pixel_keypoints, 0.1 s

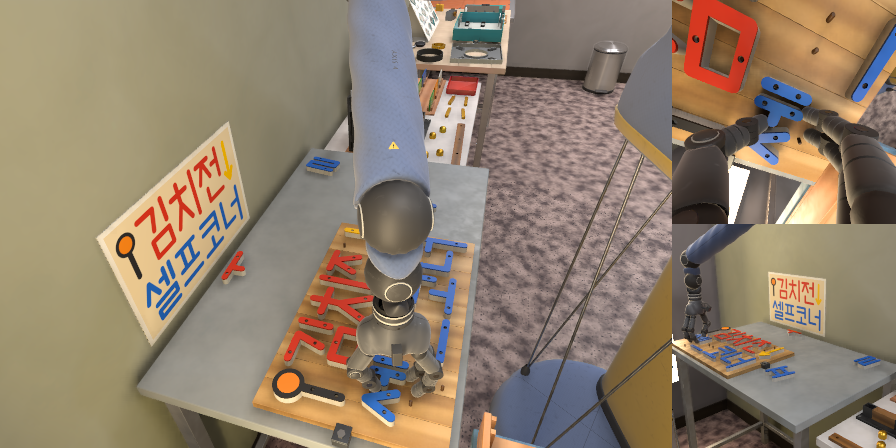R 97 268 756, 8 77 63, 100 -8 -3, 44, tips 0 -32 177, 15 32 180, -15 38 178. Base. Camera 724, -5 -78 -62

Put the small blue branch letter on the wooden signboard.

R556669502541735501569732501t500505499i500493498m500499500 B500500500
